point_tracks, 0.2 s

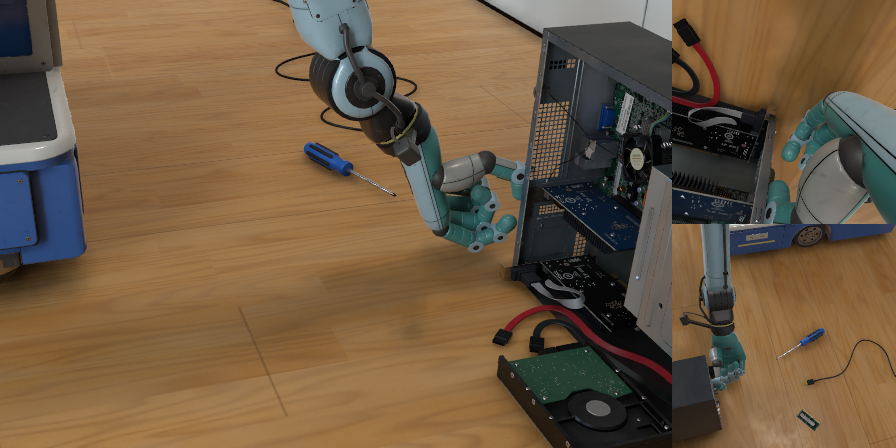R 216 -18 1097, 98 13 17, -21 78 59, 13, tips 20 32 131, 21 74 130, 7 51 88, -12 48 78, -25 46 71. Camera 573, 3 -88 -47
0: (421.5, 193.6, 1.076)
1: (525.1, 196.6, 1.087)
2: (515.8, 219.0, 1.107)
3: (0.020, 0.032, 0.131)
4: (0.021, 0.074, 0.130)
5: (0.007, 0.051, 0.088)
6: (-0.012, 0.048, 0.078)
7: (-0.025, 0.046, 0.071)

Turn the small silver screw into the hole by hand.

0: (423.2, 199.2, 1.081)
1: (524.4, 207.0, 1.096)
2: (518.7, 220.4, 1.108)
3: (0.021, 0.039, 0.127)
